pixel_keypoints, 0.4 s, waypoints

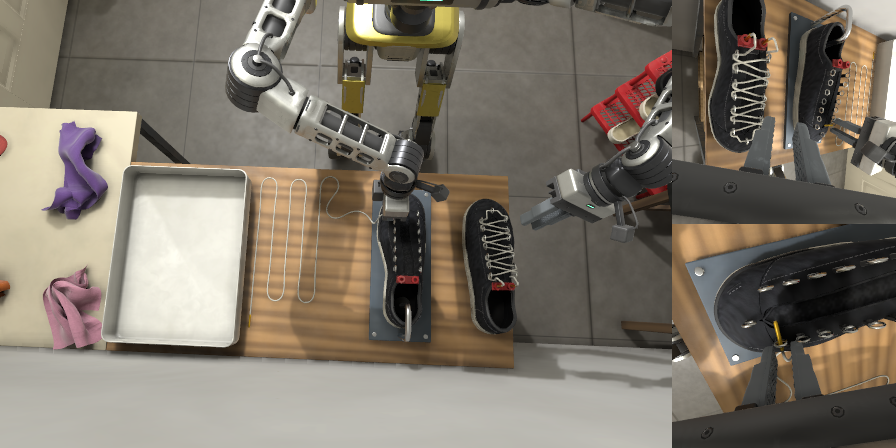R 118 -28 944, 0 39 92, -5 92 -39, 16. L 367 -6 802, -51 41 76, -86 -29 -42, 20. Base. Camera 1866, -1 -18 -98

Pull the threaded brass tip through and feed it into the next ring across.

R560437487553465489553487489 B500500500
